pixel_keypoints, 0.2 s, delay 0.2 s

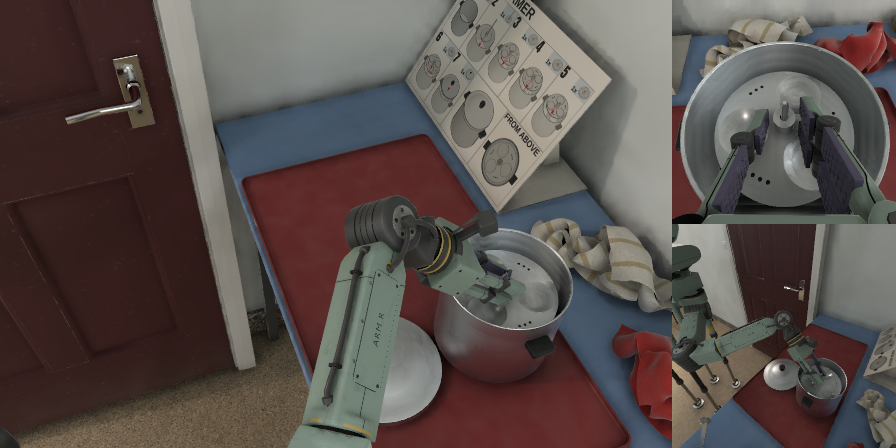R 233 80 951, 72 31 62, 23 74 -64, 30. Camera 914, 0 -66 -75

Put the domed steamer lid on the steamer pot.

R611543494655555497671602492
